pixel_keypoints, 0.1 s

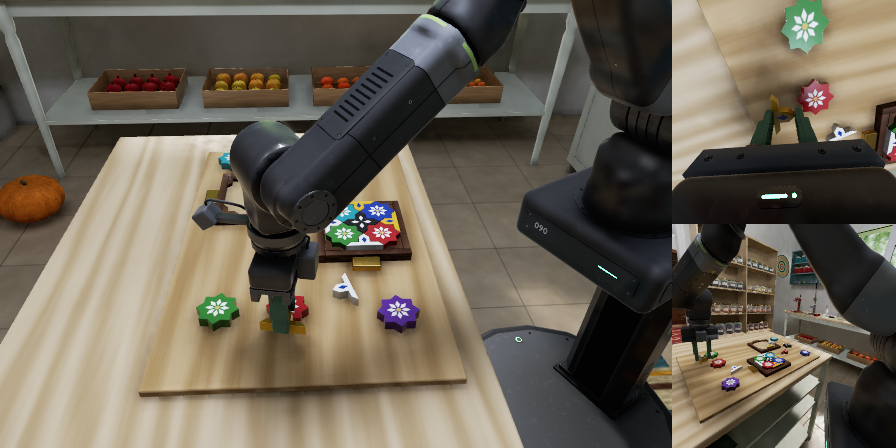R -68 117 669, -1 80 60, 12 -59 80, 30. Base. Camera 566, 1 -80 -60

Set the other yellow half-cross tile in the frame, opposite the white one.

R436485543440599556443585520 B500500500
